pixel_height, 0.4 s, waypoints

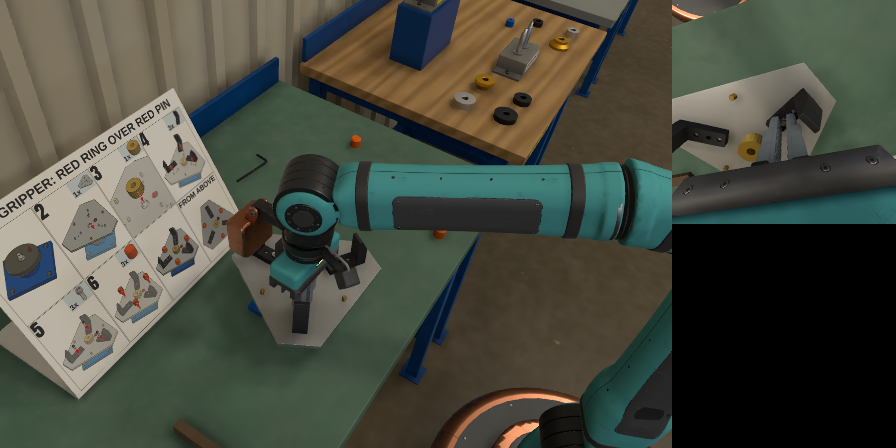R 9 736 546, 0 100 0, -56 0 -83, 9. Base. Camera 832, 6 72 69, 100 -8 0

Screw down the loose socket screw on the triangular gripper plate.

R302298095501617499491 B500500500
